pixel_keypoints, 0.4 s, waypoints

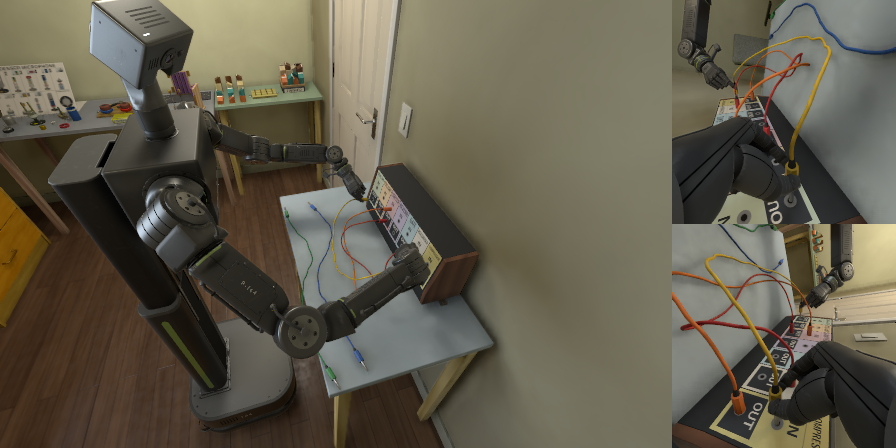R 226 122 895, 54 44 72, -35 -66 67, 2, tips 12 28 105, 14 49 106, 5 38 53, -9 36 47, -18 35 43. L 102 -103 1219, 58 53 61, -17 -66 73, 3, tips 13 -29 105, 14 -50 106, 5 -38 53, -9 -35 47, -18 -35 43. Base. Camera 851, 1 -73 -68

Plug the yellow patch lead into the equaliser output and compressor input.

R561537502578562505575556498t504517494i501485494m500500500r500500500l500500500 L508433502525459498526461505t502486496i502514495m500501501r500500500l500500500 B500500500
